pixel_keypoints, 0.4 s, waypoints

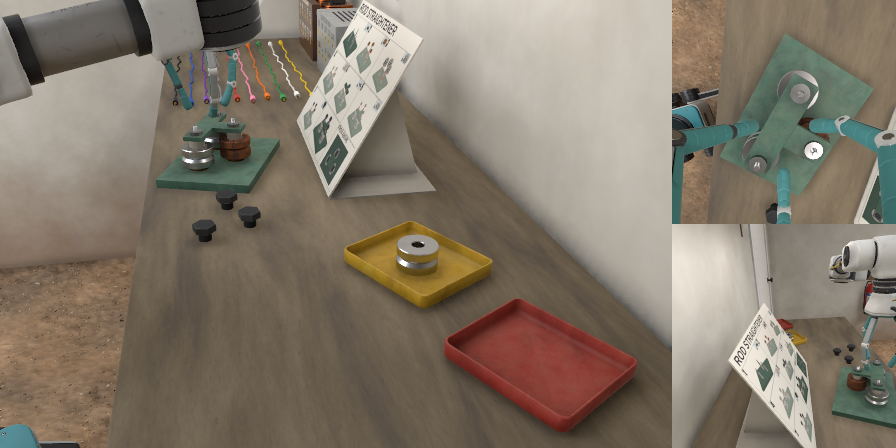R -235 -220 1176, 0 89 46, 99 7 -13, 64, tips 0 -38 199, 33 19 199, -33 19 199. Base. Camera 465, 0 -89 -46

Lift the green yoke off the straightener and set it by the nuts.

R368254515352349514397352514t500500500i500500500m500500500 B500500500
